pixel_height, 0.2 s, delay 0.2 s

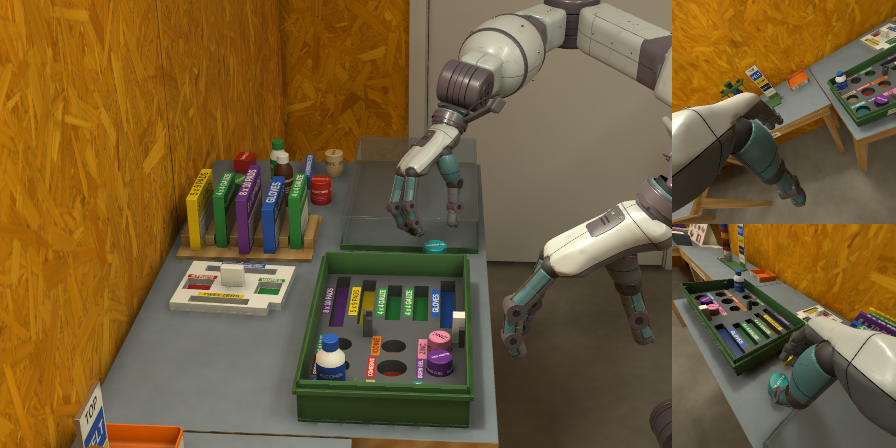R 154 825 1692, 15 94 -31, -90 0 -43, 51, tips 21 23 153, 30 93 154, 5 94 154. L 257 640 1019, 0 100 0, 100 0 5, 119, tips 21 14 152, 30 -130 154, 6 -130 154. Base. Camera 913, -1 44 90, 100 2 0

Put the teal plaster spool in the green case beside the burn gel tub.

R433230069500501499501t500500500i500500500m500500500 L578333273 B500500500
